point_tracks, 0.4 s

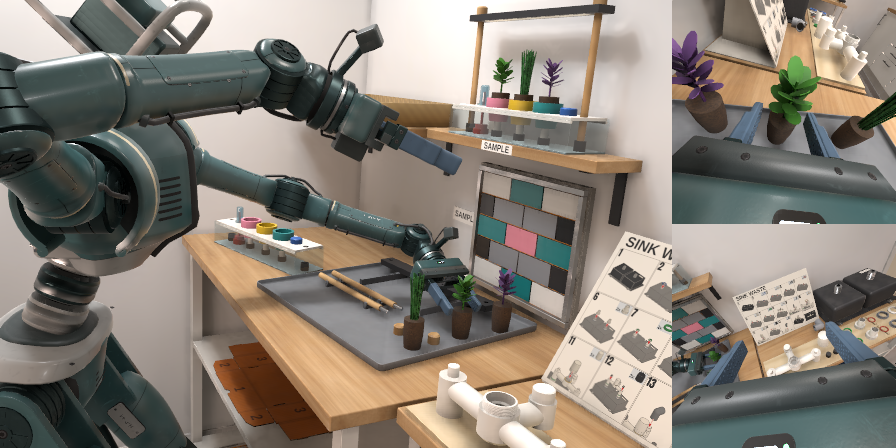R 114 -82 757, 88 40 25, 16 24 -96, 110. L 253 166 1278, 35 62 -70, -91 4 -42, 58. Base. Camera 517, 5 -97 -24
0: (342.5, 108.8, 0.727)
1: (415.7, 147.0, 0.819)
2: (449.1, 162.1, 0.694)
10: (433.0, 265.7, 1.363)
11: (444.3, 307.3, 1.262)
12: (476.4, 303.5, 1.295)
base: (0.000, 0.000, 0.000)

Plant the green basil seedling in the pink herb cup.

0: (342.4, 108.8, 0.727)
1: (415.6, 147.0, 0.819)
2: (449.1, 162.0, 0.694)
10: (433.4, 266.3, 1.361)
11: (445.5, 308.0, 1.261)
12: (476.3, 304.3, 1.293)
